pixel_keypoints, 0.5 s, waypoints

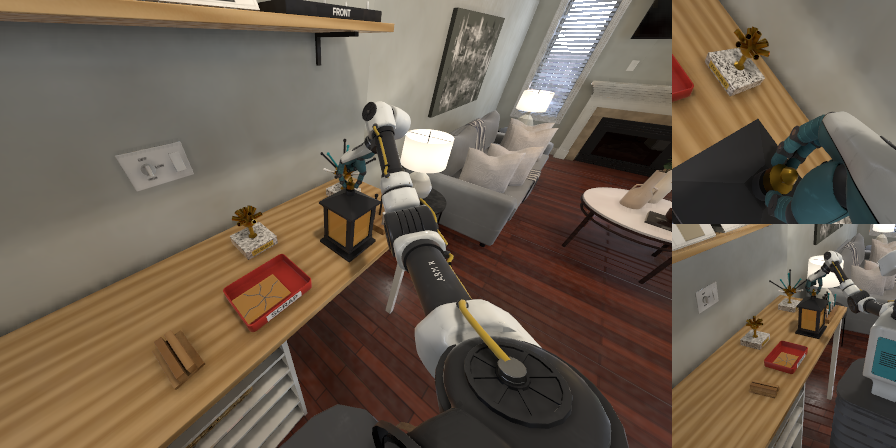R 50 -132 747, 0 78 63, -93 -23 28, 22, tips 15 29 124, 24 66 125, 6 67 124, -10 42 56, -22 42 51. Base. Head -37 38. Camera 625, 0 -78 -62

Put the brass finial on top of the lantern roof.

R516386500515442493512437505t504517495i498493498m500492497r500501500l500500500 B500500500
